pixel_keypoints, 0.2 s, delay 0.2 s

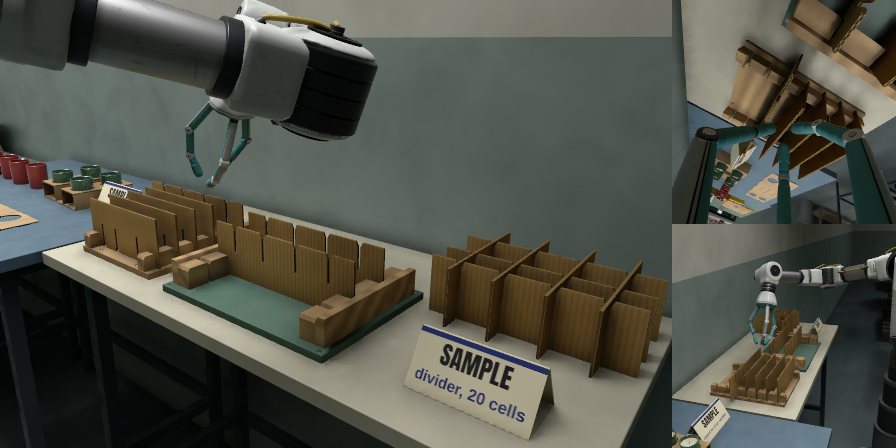R -235 -89 1025, -39 74 55, -62 22 -75, 24, tips 0 -19 199, 15 9 199, -16 9 200. Camera 380, 1 -95 -30

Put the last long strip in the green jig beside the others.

R371353573366425571346431569t500499500i500500500m499500500
